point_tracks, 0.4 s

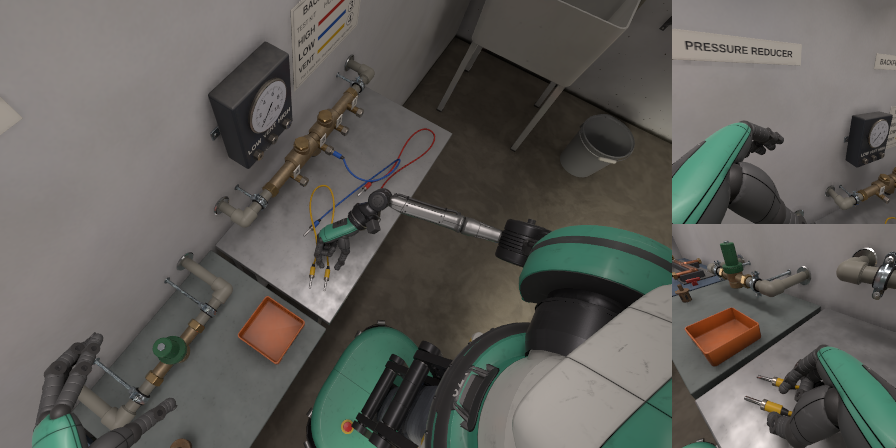R -17 107 990, -11 88 45, -99 -11 -1, 13, tips 15 27 124, 15 66 125, 6 43 74, -10 40 66, -22 39 60. L -247 183 451, 18 -40 90, 68 71 18, 96, tips 15 12 123, 21 -106 124, 4 -106 125, -13 -107 122, -28 -104 102. Base. Camera 990, 7 -40 -91
0: (333.5, 223.4, 0.936)
1: (334.8, 264.5, 0.991)
2: (322.4, 263.1, 0.990)
3: (0.015, 0.027, 0.124)
4: (0.015, 0.066, 0.125)
5: (0.006, 0.043, 0.074)
6: (-0.010, 0.040, 0.066)
7: (-0.022, 0.039, 0.060)
10: (40.0, 476.4, 0.343)
11: (165.5, 406.0, 0.461)
12: (89.9, 344.1, 0.440)
13: (0.015, 0.012, 0.123)
14: (0.021, -0.106, 0.124)
15: (0.004, -0.106, 0.125)
16: (-0.013, -0.107, 0.122)
17: (-0.028, -0.104, 0.102)
base: (0.000, 0.000, 0.000)

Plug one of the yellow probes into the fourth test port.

0: (332.6, 226.8, 0.940)
1: (333.3, 267.6, 0.995)
2: (321.1, 266.0, 0.994)
7: (-0.021, 0.039, 0.059)
10: (40.1, 476.5, 0.343)
11: (165.5, 406.1, 0.461)
12: (90.0, 344.1, 0.440)
